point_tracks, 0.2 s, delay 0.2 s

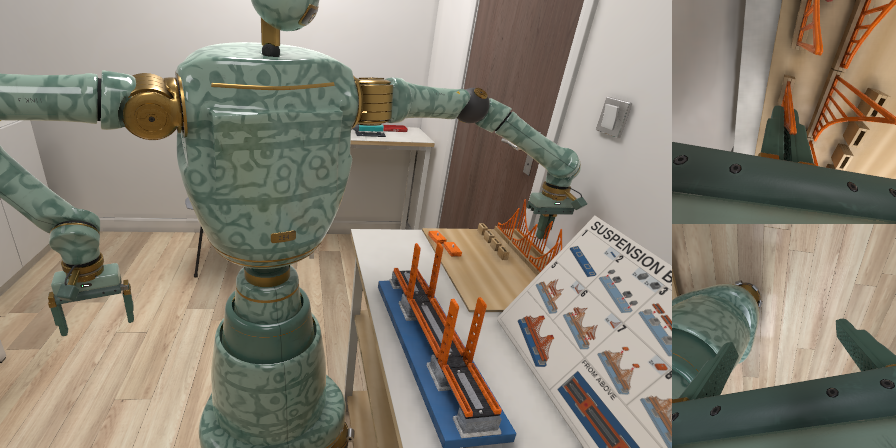R -492 202 863, -5 90 44, -91 13 -38, 110. L 595 29 1203, -5 90 44, -100 -1 -9, 4. Base. Camera 1376, 5 -90 -44
0: (84.8, 271.8, 0.810)
1: (131.6, 314.1, 0.887)
2: (60.2, 328.1, 0.838)
10: (553.0, 194.6, 1.150)
11: (537.6, 233.1, 1.202)
12: (545.3, 233.2, 1.204)
base: (0.000, 0.000, 0.000)

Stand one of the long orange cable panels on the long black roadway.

0: (84.9, 271.8, 0.810)
1: (131.7, 314.1, 0.887)
2: (60.4, 328.1, 0.838)
10: (554.2, 191.6, 1.146)
11: (538.2, 230.4, 1.198)
12: (546.7, 230.4, 1.200)
